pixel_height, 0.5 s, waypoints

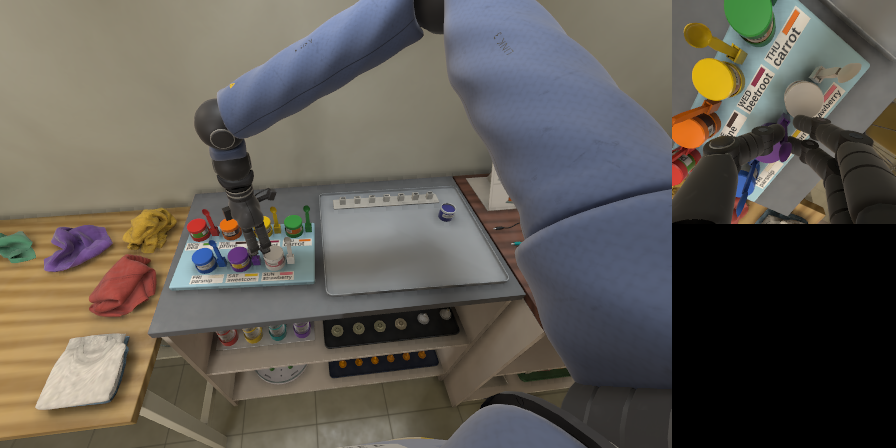R -225 618 514, -2 100 -1, 56 0 -83, 3, tips 0 -10 175, 15 21 177, -15 9 174. Base. Head -15 46. Camera 720, 0 72 69, 100 0 0

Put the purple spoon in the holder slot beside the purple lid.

R253243102500500500507t500496500i500504500m500504500 B500500500
